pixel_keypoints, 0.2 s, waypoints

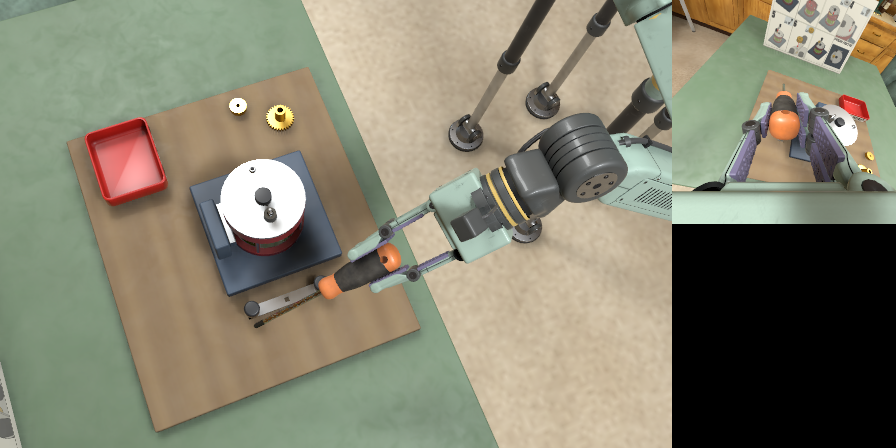R 46 45 792, -83 45 33, -49 -87 -2, 31. Base. Camera 1752, 7 -32 -95

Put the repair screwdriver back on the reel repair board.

R633514582545589559538566560 B500500500
